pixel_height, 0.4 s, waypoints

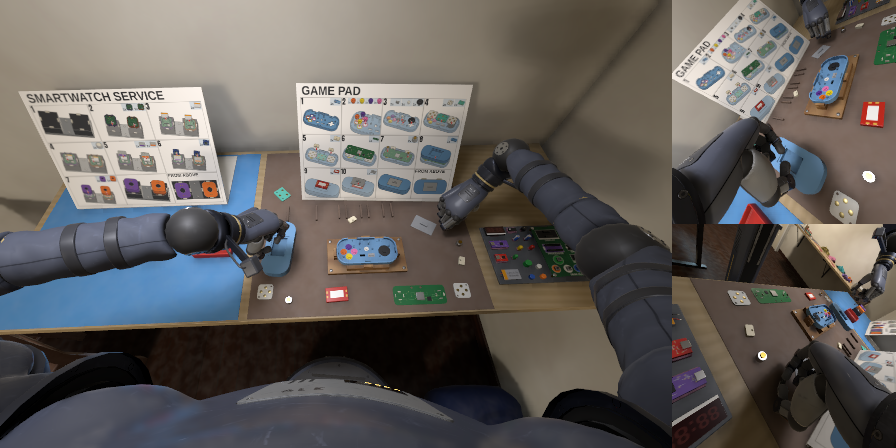R 312 647 398, 0 100 0, -85 0 -52, 1, tips 17 34 106, 18 57 108, 7 43 71, -10 40 63, -21 39 57. L -143 564 290, 0 100 0, -61 0 -79, 4, tips 18 -34 106, 18 -61 108, 7 -44 74, -10 -41 66, -22 -39 60. Base. Head 4 58. Camera 652, 0 85 53, 100 0 0

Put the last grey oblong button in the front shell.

R450224007499501500499t500504498i500497498m500500495r500501495l500501497 L272246088500500499499t500501500i500500500m500500500r500500499l500500500 B500500500
